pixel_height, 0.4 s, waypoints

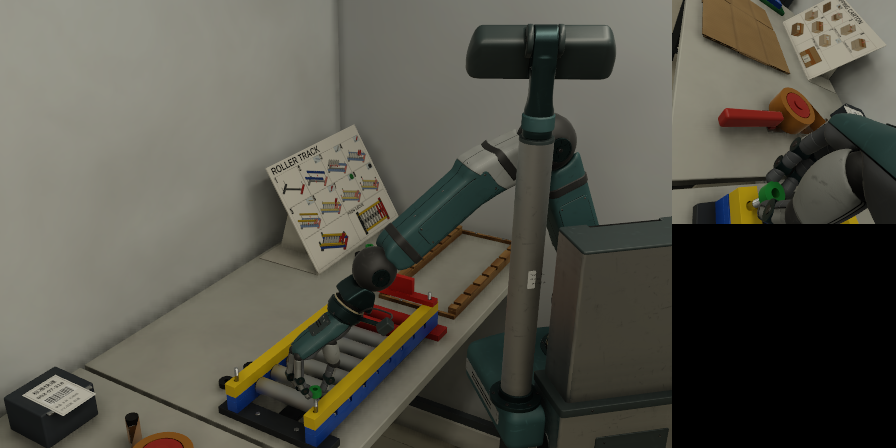R -56 828 1144, 0 100 0, -97 0 -26, 14, tips 16 32 124, 24 61 126, 6 60 125. Base. Camera 955, -1 41 91, 100 2 0

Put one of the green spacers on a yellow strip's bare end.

R315387125498503500486t502512497i499492498m500496498 B500500500
